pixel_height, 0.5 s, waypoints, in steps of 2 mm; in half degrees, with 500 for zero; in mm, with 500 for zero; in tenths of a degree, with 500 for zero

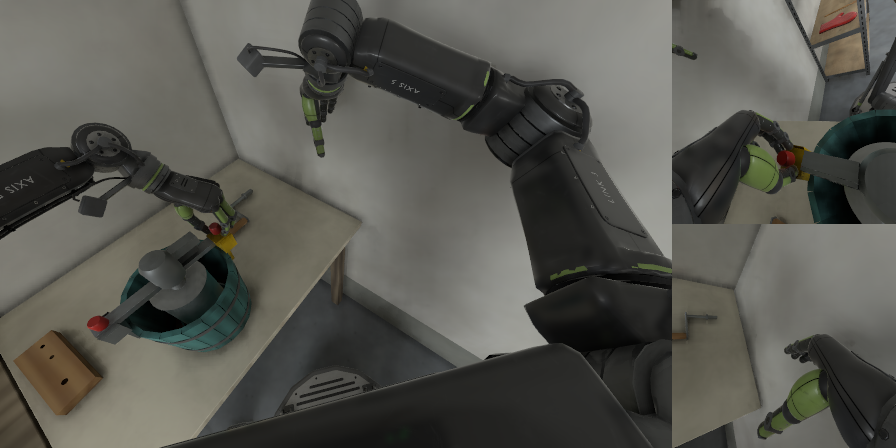R -42 283 458, 1 100 0, -22 0 98, 96, tips 15 -12 123, 21 106 124, 4 106 125, -13 107 122, -28 104 102. L -262 422 316, 0 100 -1, -100 0 -8, 21, tips 15 -29 124, 23 -64 125, 7 -65 125, -10 -40 65, -21 -39 59. Base. Camera 1433, 0 79 61, 100 0 0

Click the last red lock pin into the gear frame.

R315133575500500500500t500500500 L214226508500500500502t500501500i500499500m500499500r500500501l500500501 B500500500
